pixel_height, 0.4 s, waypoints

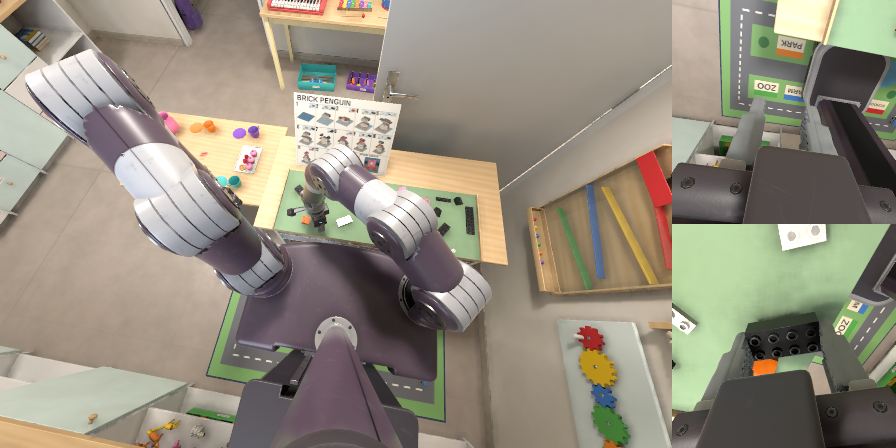R -71 854 339, 0 100 0, 36 0 -93, 62. L -333 687 294, 0 100 0, 99 0 -17, 36. Base. Camera 895, 0 93 36, 100 0 0

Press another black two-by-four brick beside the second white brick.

R331209074500451500490 L235215208501501501500 B500499500
